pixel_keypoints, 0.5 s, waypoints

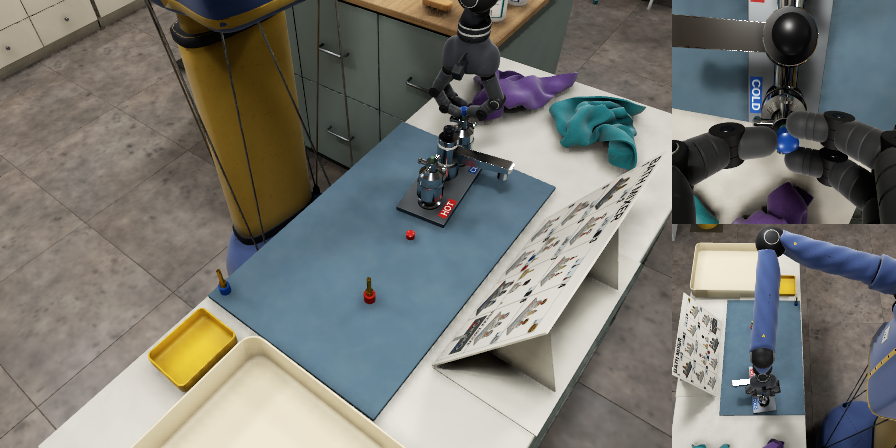R 268 -232 1171, 7 67 74, -84 -35 40, 5, tips 0 -16 159, 15 11 160, -15 12 160. Camera 885, -7 -67 -74

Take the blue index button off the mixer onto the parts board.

R610245507610323508602319506t500504498i500497499m500496498
